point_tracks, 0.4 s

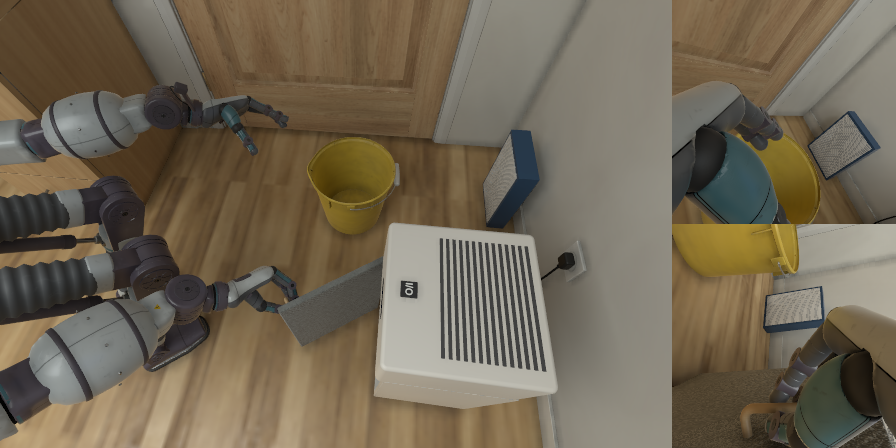R -120 200 890, 67 61 43, 54 -79 29, 1, tips 23 43 153, 30 70 156, 6 59 152. L -180 -238 928, 79 60 12, -44 70 -57, 119, tips 21 13 152, 30 -130 154, 6 -130 154. Camera 1172, -4 -50 -87
0: (250.8, 276.7, 0.838)
1: (285.1, 306.0, 0.887)
2: (289.8, 298.9, 0.893)
3: (0.023, 0.043, 0.153)
4: (0.030, 0.070, 0.156)
5: (0.006, 0.059, 0.152)
10: (228.8, 103.2, 0.913)
11: (251.6, 147.6, 0.889)
12: (280.6, 118.5, 0.968)
13: (0.021, 0.013, 0.152)
14: (0.030, -0.130, 0.154)
15: (0.006, -0.130, 0.154)

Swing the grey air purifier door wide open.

0: (250.7, 276.9, 0.838)
1: (283.7, 308.1, 0.886)
2: (290.9, 297.2, 0.895)
3: (0.023, 0.036, 0.153)
4: (0.030, 0.078, 0.155)
5: (0.006, 0.068, 0.153)
10: (228.9, 103.2, 0.913)
11: (251.6, 147.6, 0.889)
12: (280.6, 118.5, 0.968)
